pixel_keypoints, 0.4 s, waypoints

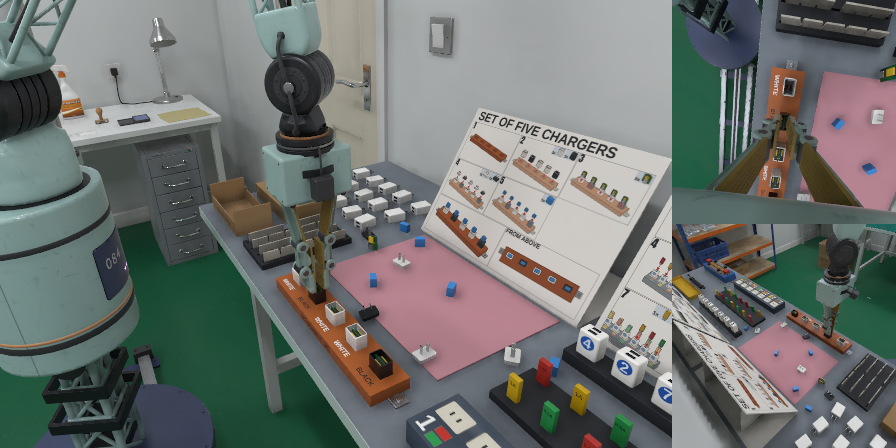R -36 92 861, 4 89 45, 88 -25 41, 13. Base. Camera 536, -5 -89 -45

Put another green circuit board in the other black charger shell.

R474484500467581497490570502 B500500500
